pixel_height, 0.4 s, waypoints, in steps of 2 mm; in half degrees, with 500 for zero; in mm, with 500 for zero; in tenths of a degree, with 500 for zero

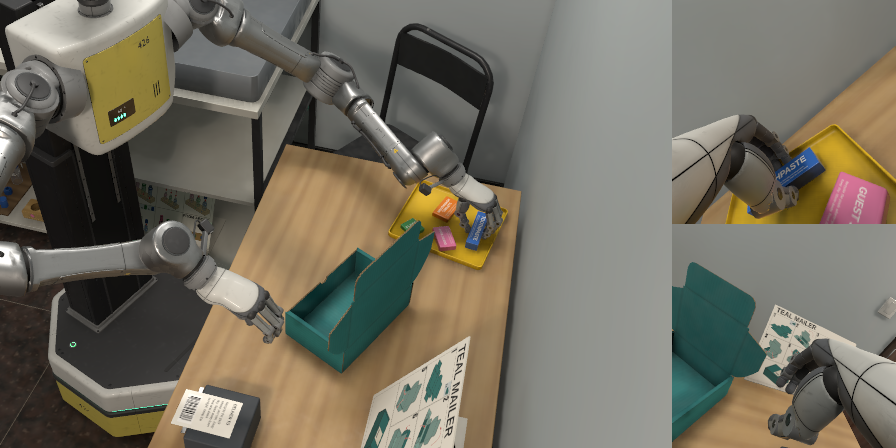R -78 1159 865, 29 96 4, 85 -24 -47, 36, tips 14 25 134, 25 77 135, 6 77 135, -11 78 131. L 410 1350 1304, 16 98 -7, -91 18 38, 26, tips 15 -29 134, 25 -71 135, 6 -72 135, -11 -72 131. Base. Camera 2137, 4 72 70, 100 -5 0

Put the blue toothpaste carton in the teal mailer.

R260321489500500500501t500500500i500500500m500500500r500500500 L476212425500502501485t501488497i500506499m500503499r500502499 B500500500
